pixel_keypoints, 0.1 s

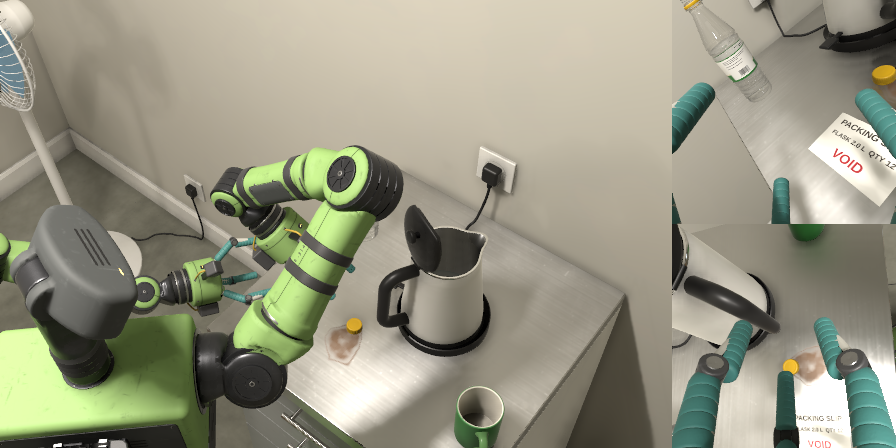R -3 94 1382, 70 63 33, -29 68 -68, 52. L -138 84 1544, 92 -19 34, 37 69 -62, 102. Camera 1340, -4 -65 -76

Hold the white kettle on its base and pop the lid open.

R451512528501569522493602513 L354576505425589509403522508
